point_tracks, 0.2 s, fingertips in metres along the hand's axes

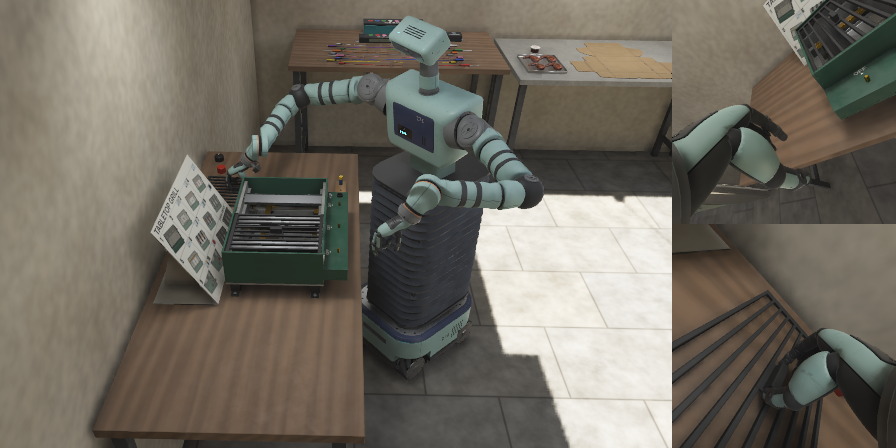R -374 -137 2128, -1 80 59, -100 -5 6, 19, tips 13 17 104, 13 62 105, 5 37 62. L 136 71 1532, -1 81 59, 94 -19 28, 31, tips 13 -9 105, 12 -69 106, 5 -36 62. Base. Camera 1176, 1 -81 -59
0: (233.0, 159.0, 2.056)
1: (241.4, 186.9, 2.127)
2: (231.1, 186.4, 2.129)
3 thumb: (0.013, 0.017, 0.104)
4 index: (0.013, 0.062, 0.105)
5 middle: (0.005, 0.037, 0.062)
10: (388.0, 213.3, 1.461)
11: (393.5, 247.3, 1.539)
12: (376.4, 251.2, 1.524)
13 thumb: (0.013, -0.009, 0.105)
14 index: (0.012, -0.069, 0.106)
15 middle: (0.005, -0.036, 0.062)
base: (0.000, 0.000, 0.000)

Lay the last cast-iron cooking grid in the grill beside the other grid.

0: (232.9, 159.0, 2.056)
1: (239.1, 186.8, 2.127)
2: (233.1, 186.5, 2.128)
3 thumb: (0.015, 0.043, 0.097)
4 index: (0.016, 0.035, 0.096)
5 middle: (0.005, 0.037, 0.058)
10: (387.9, 213.2, 1.461)
11: (393.3, 247.3, 1.539)
12: (376.3, 251.2, 1.524)
